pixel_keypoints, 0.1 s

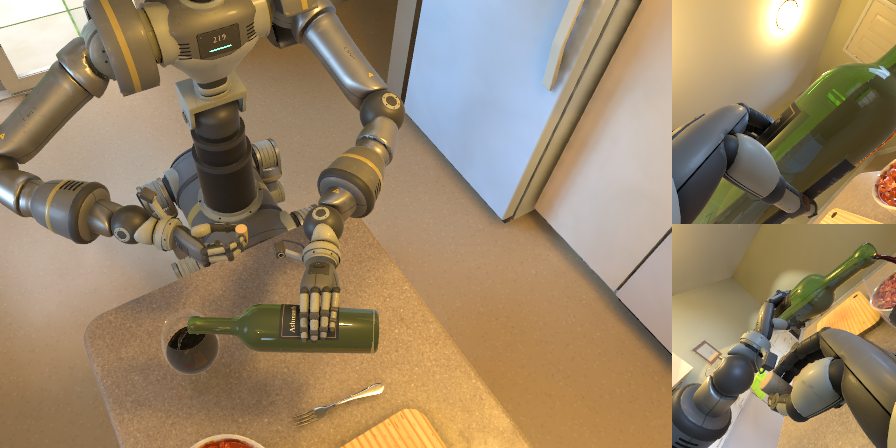R -179 18 1027, 93 -28 24, 37 76 -53, 16, tips 10 26 104, 19 54 105, 6 55 105, -8 36 47, -18 35 43. L -42 172 907, -3 100 -6, 2 6 100, 66, tips 12 2 105, 18 -78 107, 3 -75 107, -10 -76 103, -23 -76 92. Camera 1080, 3 -59 -81

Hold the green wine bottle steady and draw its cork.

R336541500400506496403519504t502515495i499493498m499494498r500499500l501499501 L475544496475651488471659505t501450494i499519501m501519497r501508500l499502501
